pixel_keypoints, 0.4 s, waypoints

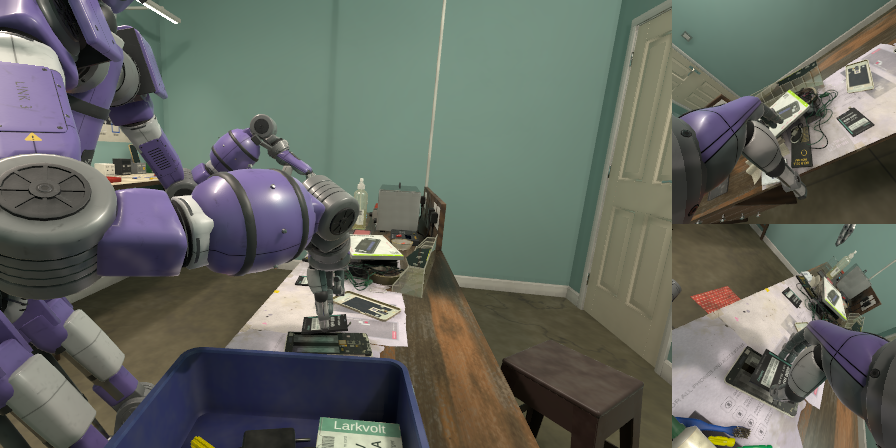R -20 155 610, 5 99 15, -1 -15 99, 45, tips 14 17 124, 23 76 125, 7 78 125, -10 43 56. L -111 -73 1030, -5 98 20, -100 -6 7, 96, tips 15 12 123, 21 -106 124, 4 -106 125, -13 -107 122. Base. Camera 329, 5 -98 -20

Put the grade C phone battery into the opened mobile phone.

R481535500485647511486629488t502513498i499494499m500493498r500500500 L462398500 B500500500
